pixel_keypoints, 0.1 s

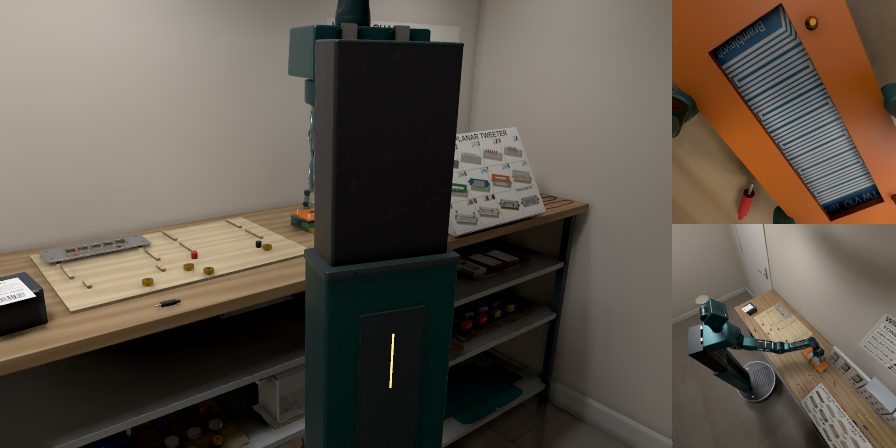R -22 -49 1731, -3 95 30, -40 27 -88, 126, tips 0 -70 154, 67 39 152, -58 34 154. Base. Camera 503, 2 -96 -29

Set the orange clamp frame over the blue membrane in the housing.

R493420500500468497483484504t500503501i485492503m506496501 B500500500
